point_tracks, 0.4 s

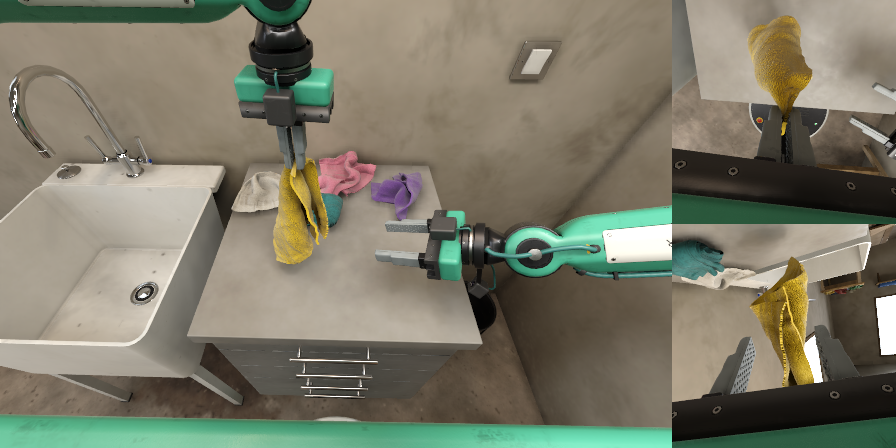R 91 29 502, -88 -3 48, -36 70 -62, 60. L -61 -97 424, 0 66 75, 99 9 -8, 6. Base. Camera 1456, 0 -66 -75
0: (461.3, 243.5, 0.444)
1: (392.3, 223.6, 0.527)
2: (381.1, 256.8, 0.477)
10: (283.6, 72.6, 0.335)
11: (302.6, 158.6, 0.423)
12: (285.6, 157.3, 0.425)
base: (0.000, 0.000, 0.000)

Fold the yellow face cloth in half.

0: (461.1, 243.8, 0.445)
1: (392.1, 223.8, 0.527)
2: (380.9, 257.1, 0.477)
10: (283.1, 72.6, 0.335)
11: (301.8, 158.6, 0.424)
12: (285.6, 157.4, 0.426)
